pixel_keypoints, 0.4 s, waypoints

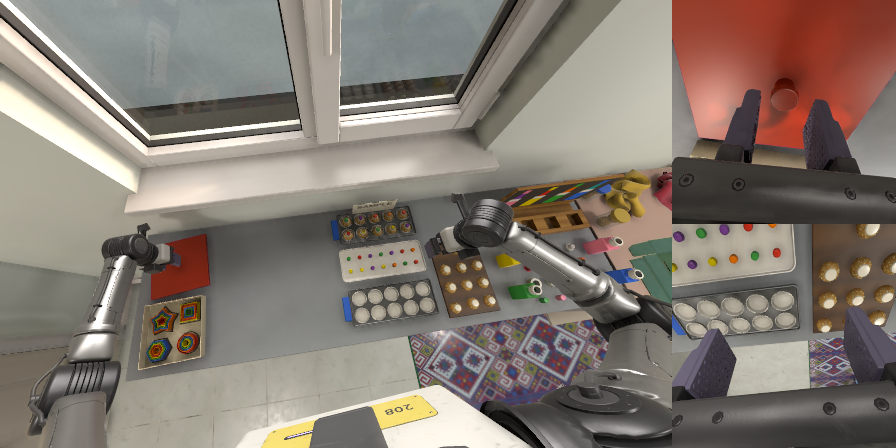R 301 61 623, 0 36 93, 98 -19 7, 94. L -562 129 785, 0 36 93, 97 -24 10, 39. Head -12 69. Camera 839, 0 -36 -93

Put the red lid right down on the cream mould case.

R634511500590539500630526500 L314546538348555533331562533 E499500
